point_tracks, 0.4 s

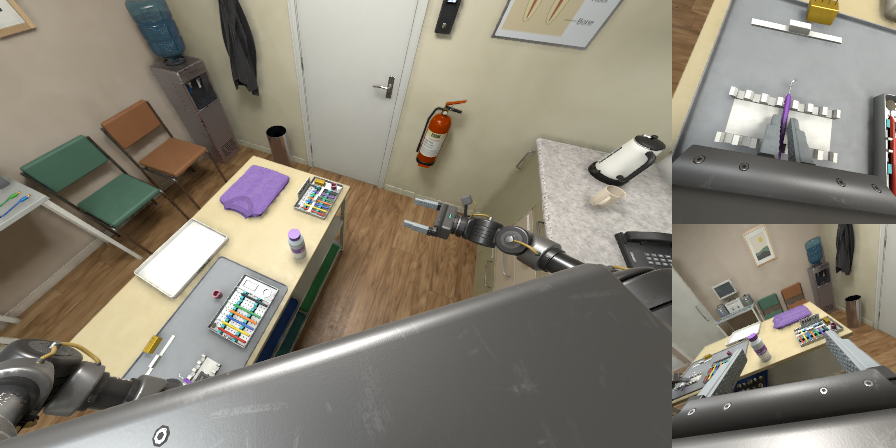R 252 -38 731, -87 -31 40, 50 -63 60, 110. L -438 502 690, -54 26 80, 41 -75 51, 12. Base. Camera 881, 0 -56 -83
0: (451.6, 222.5, 0.683)
1: (406.1, 223.8, 0.692)
2: (417.7, 200.0, 0.770)
10: (194.2, 400.8, 0.594)
11: (196.7, 380.2, 0.699)
12: (189.1, 391.9, 0.682)
base: (0.000, 0.000, 0.000)

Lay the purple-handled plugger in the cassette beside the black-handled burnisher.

0: (451.6, 222.5, 0.683)
1: (406.1, 223.8, 0.692)
2: (417.6, 200.0, 0.770)
10: (194.5, 400.8, 0.595)
11: (197.0, 380.2, 0.700)
12: (189.4, 391.8, 0.683)
